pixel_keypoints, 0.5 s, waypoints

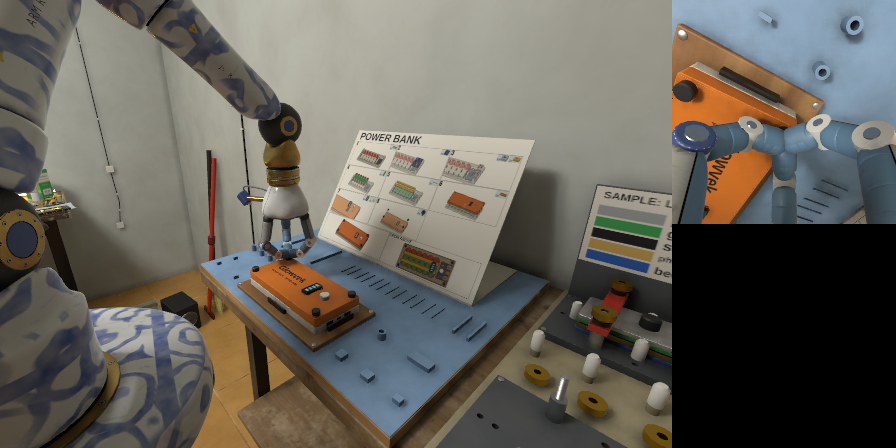R -94 66 645, 1 94 34, 76 -23 61, 0, tips 0 -6 131, 6 3 131, -6 4 131. Base. Camera 1184, -1 -94 -33

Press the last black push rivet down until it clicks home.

R448457498446547495457541500t500506495i490494493m510494492 B500500500
